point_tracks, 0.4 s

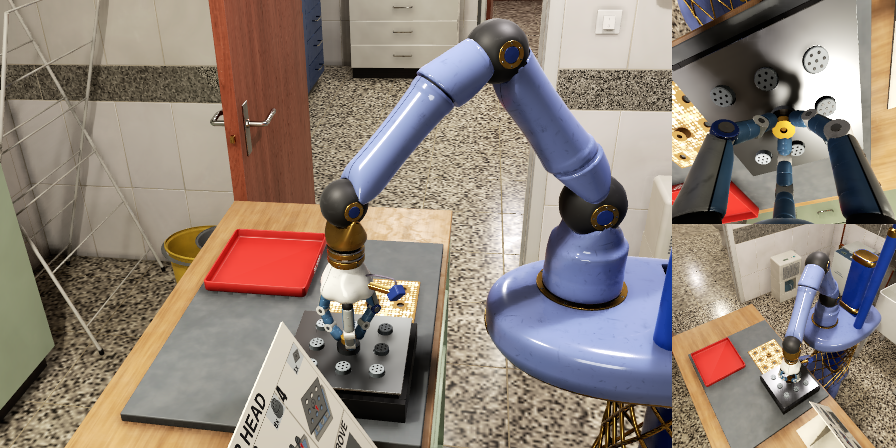R 22 189 1199, 4 88 47, -87 26 -41, 20, tips 0 -17 146, 16 6 147, -16 10 146. Base. Camera 841, -5 -88 -48
0: (345.8, 274.9, 1.142)
1: (358.2, 330.9, 1.208)
2: (337.8, 338.6, 1.191)
3: (0.000, -0.017, 0.146)
4: (0.016, 0.006, 0.147)
5: (-0.016, 0.010, 0.146)
base: (0.000, 0.000, 0.000)

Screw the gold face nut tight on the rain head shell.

0: (345.5, 274.1, 1.143)
1: (354.0, 335.9, 1.195)
2: (340.8, 332.1, 1.205)
3: (0.000, -0.009, 0.142)
4: (-0.001, 0.003, 0.139)
5: (-0.004, 0.001, 0.139)
